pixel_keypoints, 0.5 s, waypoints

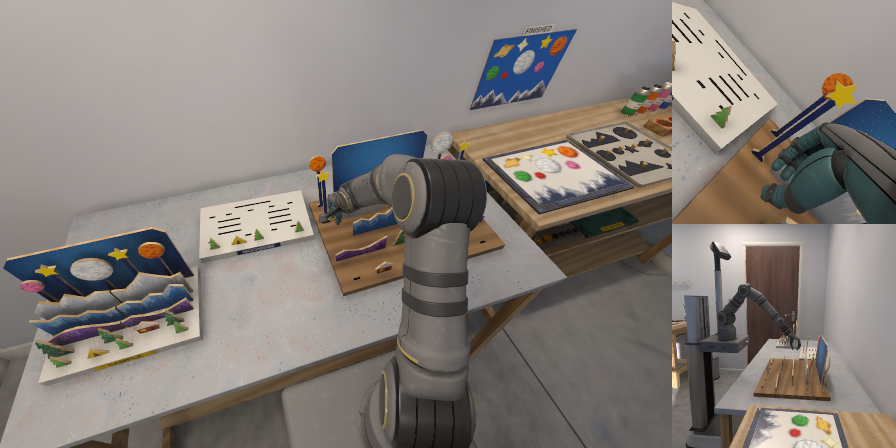R 0 -17 869, 0 65 76, -31 -72 62, 17, tips 13 25 105, 18 55 106, 3 54 106. Base. Head -18 49. Camera 760, 0 -66 -75

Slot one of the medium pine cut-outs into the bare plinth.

R574455495569509493562492499t500500500i500500500m500500500
